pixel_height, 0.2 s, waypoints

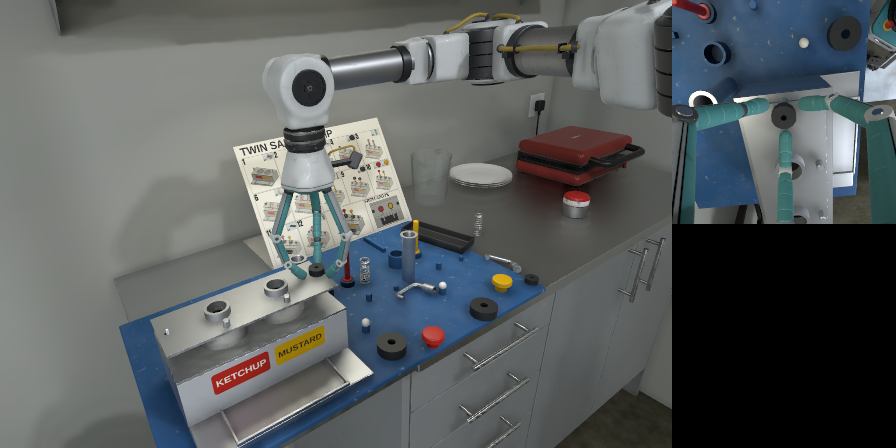R -54 373 614, 0 100 -1, -6 -1 -100, 37, tips 0 -25 199, 22 11 199, -20 14 199. Base. Camera 525, -2 43 90, 100 6 0

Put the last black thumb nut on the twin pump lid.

R315266153500500500503t500499500i501502500m498500500
